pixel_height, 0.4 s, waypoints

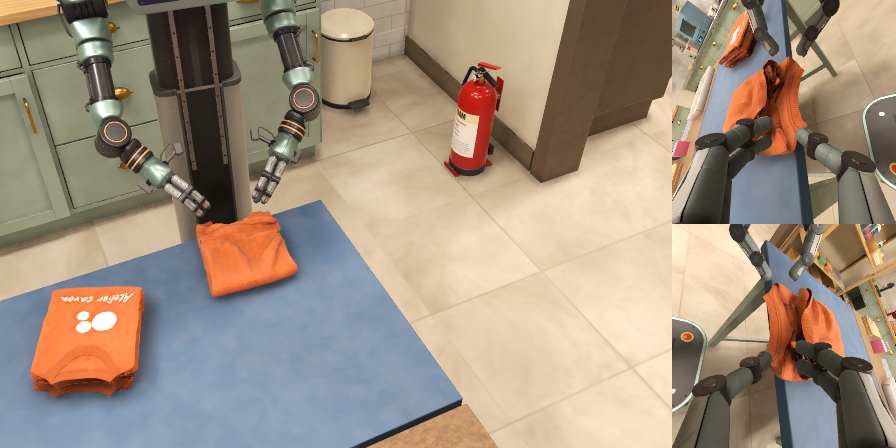R -289 1115 1239, 77 56 -31, 23 -69 -68, 25, tips 0 -22 145, 12 21 147, -12 21 146. L -161 1115 1281, -42 56 -71, -23 70 68, 25, tips 0 22 145, 12 -21 146, -12 -21 146. Base. Camera 1162, 0 68 73, 100 -1 0

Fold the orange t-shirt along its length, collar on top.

R200211056503500500527t500486500i500513500m500513500 L262199056504500502526t500513500i500487500m500487500 B500500500
